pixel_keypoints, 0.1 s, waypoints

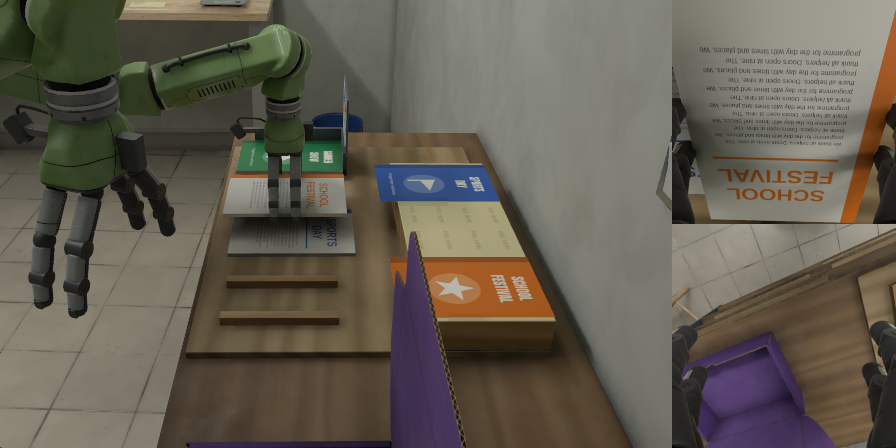R -221 32 688, -2 86 50, 34 -47 81, 126, tips 18 -74 147, 18 74 147, -18 74 147, -18 -74 147. L -88 -54 1254, -1 87 50, -3 -50 87, 126, tips 19 81 142, 18 -79 144, -18 -79 143, -18 81 142. Base. Camera 644, 2 -86 -50

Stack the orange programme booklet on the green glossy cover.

R255377499226607499316494499 L445328565448392559445444566t500491504i500516505m500511504r500488505 B500500500
